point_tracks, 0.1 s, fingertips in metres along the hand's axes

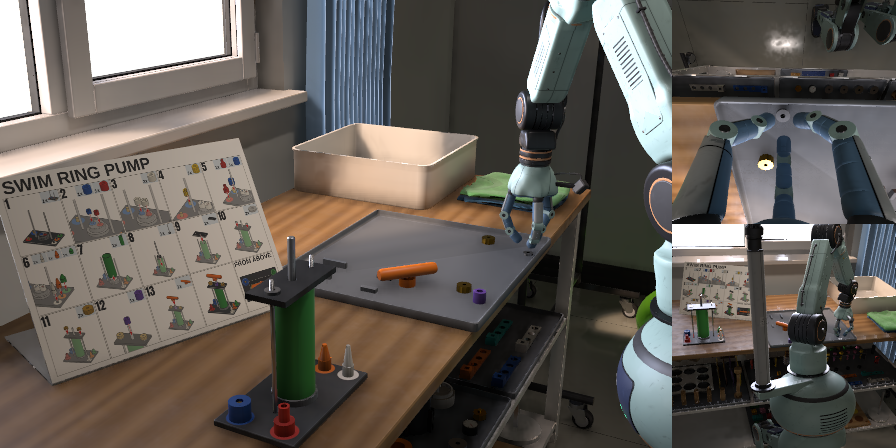R 378 26 1549, 0 95 32, -84 17 -51, 25, tips 0 -20 147, 18 10 147, -18 10 147. Base. Camera 565, 0 -95 -32
0: (532.5, 177.3, 1.511)
1: (535.6, 234.3, 1.560)
2: (519.2, 238.4, 1.537)
3 thumb: (0.000, -0.020, 0.147)
4 index: (0.018, 0.010, 0.147)
5 middle: (-0.018, 0.010, 0.147)
base: (0.000, 0.000, 0.000)

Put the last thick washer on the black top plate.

0: (532.6, 183.5, 1.515)
1: (535.9, 240.2, 1.564)
2: (519.2, 244.4, 1.541)
3 thumb: (0.000, -0.021, 0.146)
